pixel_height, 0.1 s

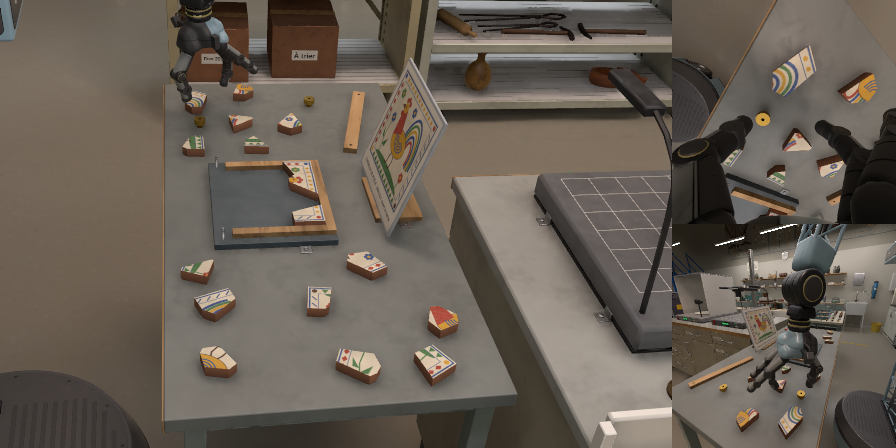R -248 923 1836, 6 100 5, 72 -7 68, 86, tips 0 -55 176, 30 124 157, 0 54 178, -30 124 157. Base. Camera 1013, 4 58 81, 100 -7 0

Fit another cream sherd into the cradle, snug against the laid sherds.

R197082076498479502501t500500500i500500500m500500500r500500500
